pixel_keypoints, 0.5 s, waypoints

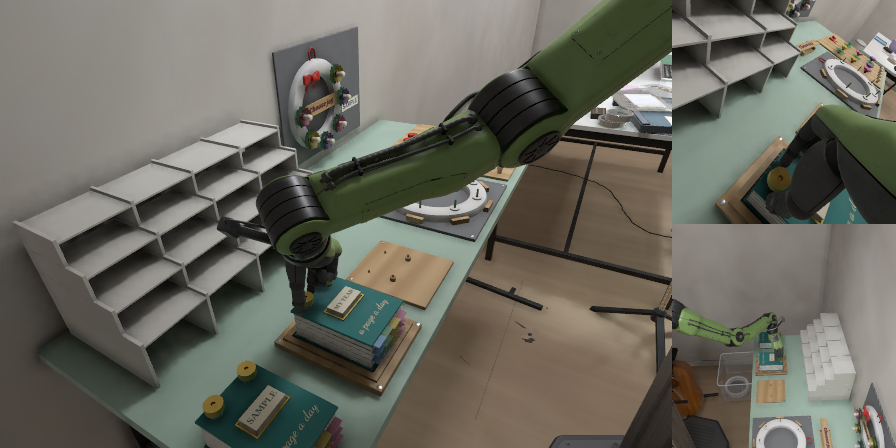R -45 109 655, -8 87 49, 29 -45 84, 19, tips 14 23 125, 15 71 126, 7 43 73, -10 40 66. Base. Camera 518, -5 -85 -53

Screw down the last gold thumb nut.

R468481501464594503469572503t501500500i500500500m500500501r500500500 B500500500
